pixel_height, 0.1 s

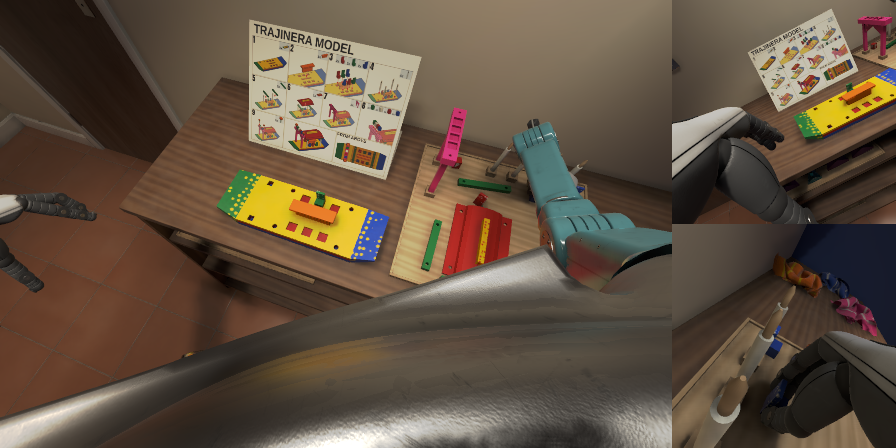R 524 646 417, 12 98 18, 90 -3 -44, 19, tips 15 27 125, 22 61 126, 4 62 126. L -415 417 173, 29 96 -8, -27 0 -96, 96, tips 15 12 123, 21 -106 124, 4 -106 125. Base. Head -17 63. Camera 680, 0 89 45, 100 0 0

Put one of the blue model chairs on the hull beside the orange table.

R539193034500500500484t501510497i499493497m500499498 L060246263500500500500 B500500500 E501499
